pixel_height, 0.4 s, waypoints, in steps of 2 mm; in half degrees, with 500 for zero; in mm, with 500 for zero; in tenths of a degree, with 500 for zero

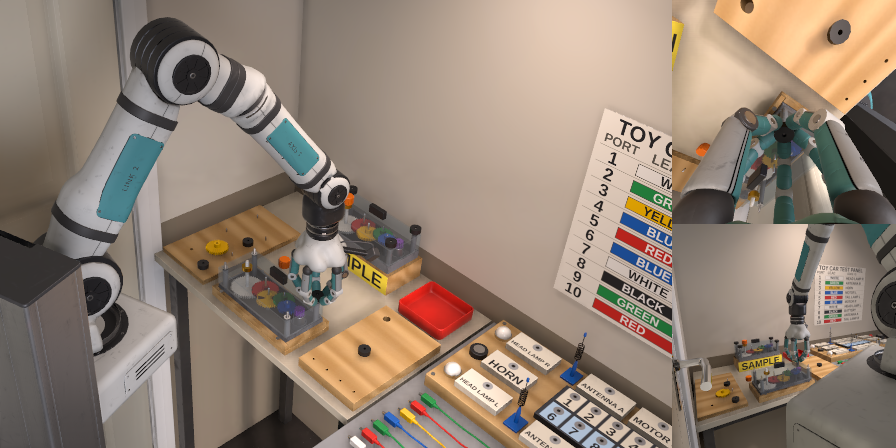R 35 1036 1232, 0 100 0, -90 0 -43, 18, tips 0 -17 145, 17 -6 146, 11 14 146, -10 14 146, -17 -5 145. Base. Camera 1928, 4 58 82, 100 -7 0

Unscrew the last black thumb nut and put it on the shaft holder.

R317293446501510500501t500499500i501500500m500501500r499500500l499500500 B500500500
